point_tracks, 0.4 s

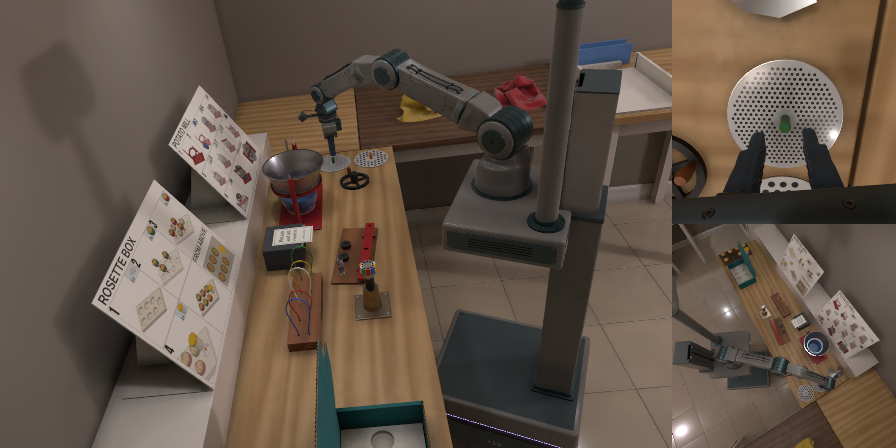R -14 -271 2002, 13 81 58, -12 -56 82, 32. Base. Camera 995, -13 -81 -58
0: (326.6, 118.9, 1.933)
1: (332.1, 152.2, 1.981)
2: (330.5, 145.7, 2.024)
base: (0.000, 0.000, 0.000)

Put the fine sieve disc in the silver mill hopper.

0: (326.6, 120.0, 1.936)
1: (332.0, 153.3, 1.984)
2: (330.4, 146.8, 2.027)
